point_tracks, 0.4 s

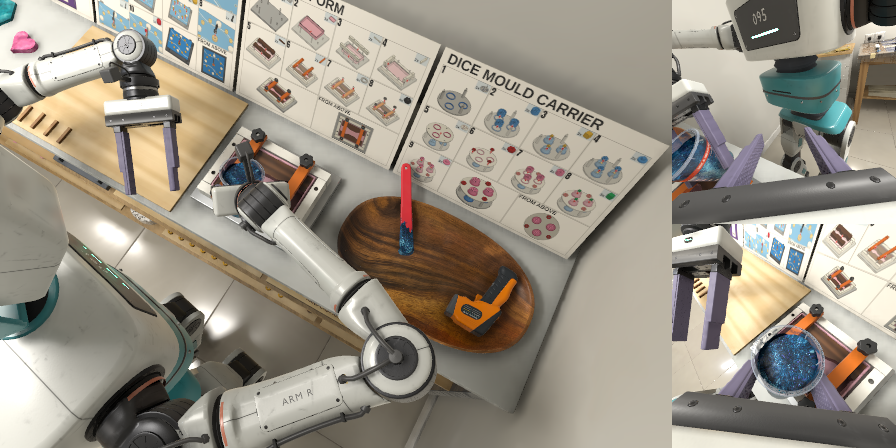R -195 -70 933, -33 -18 93, 94 -11 32, 72. L -355 -72 889, 9 99 8, -100 9 5, 75. Base. Camera 962, 0 -33 -94
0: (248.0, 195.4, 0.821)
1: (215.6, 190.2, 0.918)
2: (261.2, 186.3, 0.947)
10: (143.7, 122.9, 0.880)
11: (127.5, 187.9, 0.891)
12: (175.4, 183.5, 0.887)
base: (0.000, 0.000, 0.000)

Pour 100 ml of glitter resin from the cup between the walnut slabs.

0: (252.0, 190.0, 0.824)
1: (216.4, 191.8, 0.916)
2: (257.4, 192.2, 0.950)
